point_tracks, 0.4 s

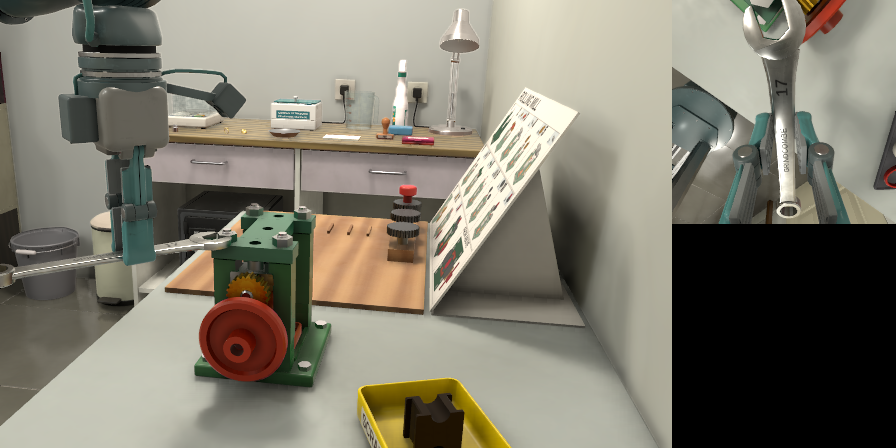R -177 15 549, -3 96 28, 59 24 -77, 18. Base. Camera 336, 3 -96 -28
0: (122.4, 101.0, 0.516)
1: (124.6, 234.9, 0.564)
2: (139.2, 246.3, 0.535)
base: (0.000, 0.000, 0.000)

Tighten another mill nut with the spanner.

0: (135.3, 99.5, 0.525)
1: (139.7, 234.0, 0.566)
2: (147.7, 239.8, 0.550)
